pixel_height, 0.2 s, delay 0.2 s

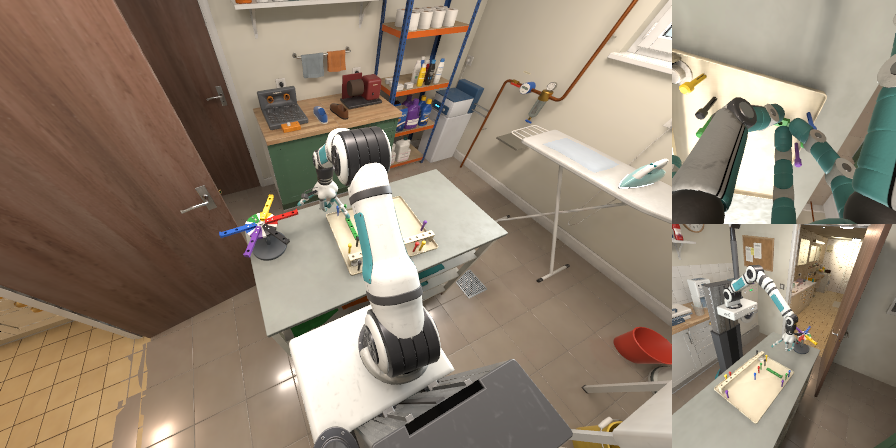R -43 739 697, 0 100 -1, 32 1 95, 10, tips 0 -13 146, 113 -37 129, 7 11 147, -8 10 147, -113 -37 129. Base. Camera 933, 0 78 63, 100 0 0

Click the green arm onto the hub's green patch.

R345214121500447500498t500501500i499500500m500499499r501500500l500500501 B500500500
